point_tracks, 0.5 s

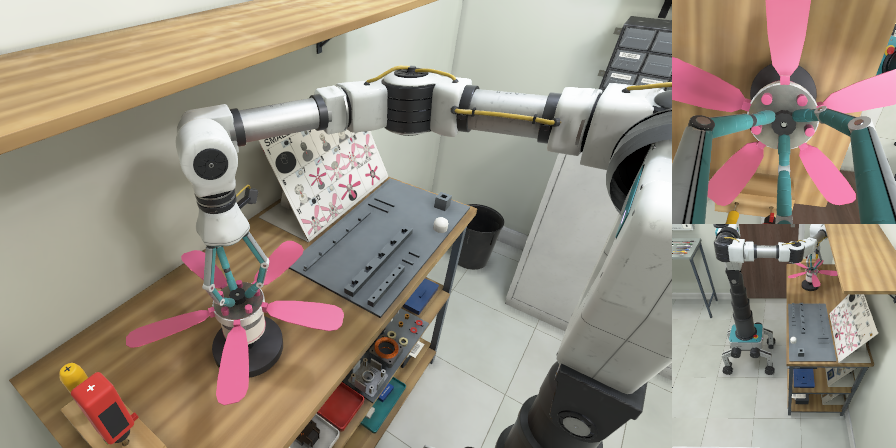R -183 129 775, 1 79 61, 55 51 -66, 25, tips 0 -19 199, 16 9 199, -16 10 199. Base. Camera 1544, 0 -79 -61
0: (225.6, 243.0, 0.702)
1: (231.7, 285.1, 0.790)
2: (241.1, 299.9, 0.760)
3: (0.000, -0.019, 0.199)
4: (0.016, 0.009, 0.199)
5: (-0.016, 0.010, 0.199)
base: (0.000, 0.000, 0.000)

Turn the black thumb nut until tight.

0: (225.4, 242.8, 0.702)
1: (234.1, 286.9, 0.786)
2: (238.1, 297.6, 0.764)
3: (0.000, -0.007, 0.195)
4: (0.000, 0.002, 0.193)
5: (-0.003, -0.003, 0.193)
